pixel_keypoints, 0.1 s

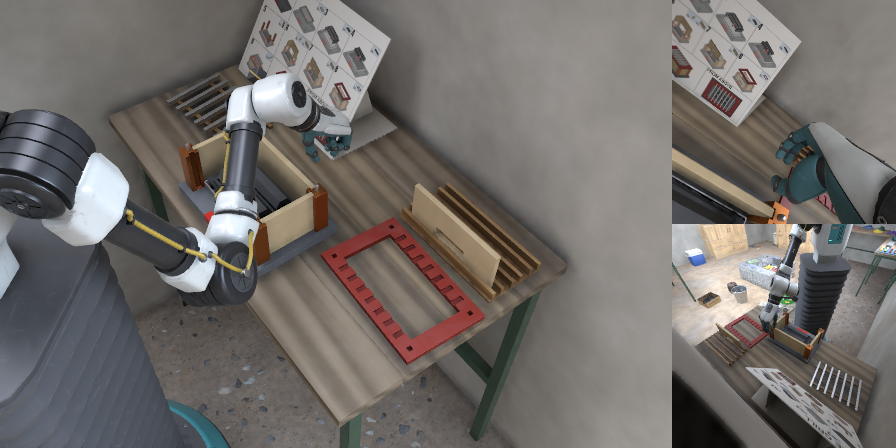R -24 -139 1310, -3 64 77, 78 -46 42, 23, tips 15 28 125, 24 65 125, 6 66 125, -10 40 66, -22 39 60. Base. Camera 1071, 0 -65 -76

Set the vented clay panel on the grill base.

R514330487501409487520393488t500499500i500500500m500500500r500500500l500501500 B500500500
